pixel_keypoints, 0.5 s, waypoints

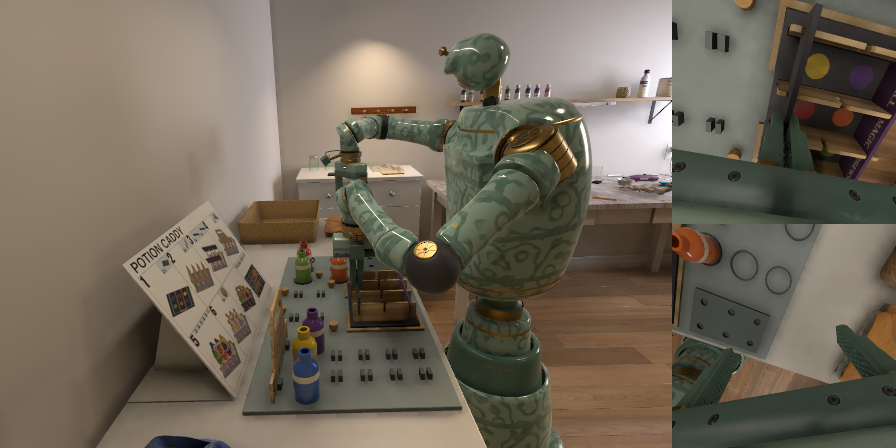R 48 -78 1217, 2 95 30, -58 -23 78, 110. L 51 141 939, 3 95 31, 100 -3 -1, 4. Base. Camera 496, -3 -95 -30

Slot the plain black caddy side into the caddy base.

R513407500 L519523505522590505517591504 B500500500
